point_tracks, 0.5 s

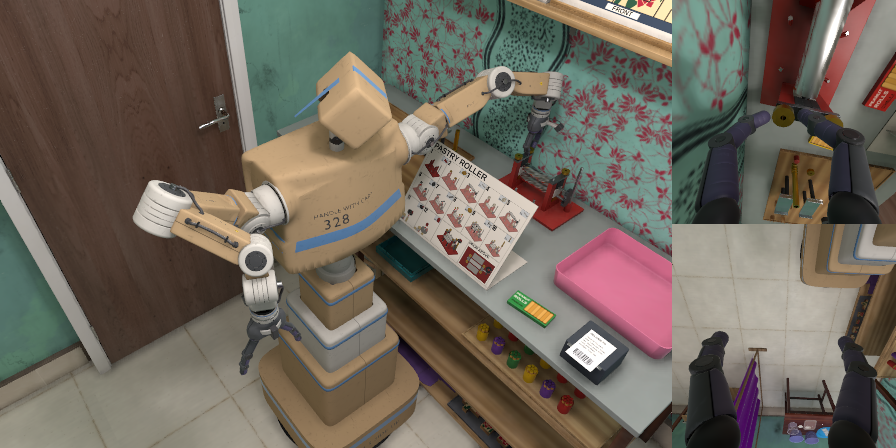R -150 298 1303, 1 72 69, 80 -42 42, 126, tips 0 -74 146, 0 74 147. L 680 -264 1965, 4 70 72, -63 57 -52, 32, tips 0 24 146, 0 -24 146. Base. Camera 1345, -2 -72 -69
0: (265.1, 320.5, 1.220)
1: (242.9, 368.2, 1.273)
2: (296.5, 335.5, 1.334)
3: (0.000, -0.074, 0.146)
4: (0.000, 0.074, 0.147)
10: (537.2, 119.1, 1.879)
11: (526.2, 151.2, 1.952)
12: (532.9, 143.8, 1.979)
13: (0.000, 0.024, 0.146)
14: (0.000, -0.024, 0.146)
base: (0.000, 0.000, 0.000)

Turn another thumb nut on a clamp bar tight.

0: (265.3, 320.5, 1.220)
1: (243.0, 368.3, 1.272)
2: (296.7, 335.5, 1.334)
10: (536.4, 118.5, 1.881)
11: (526.2, 148.1, 1.964)
12: (533.0, 146.5, 1.968)
13: (0.000, 0.007, 0.141)
14: (0.000, -0.001, 0.138)
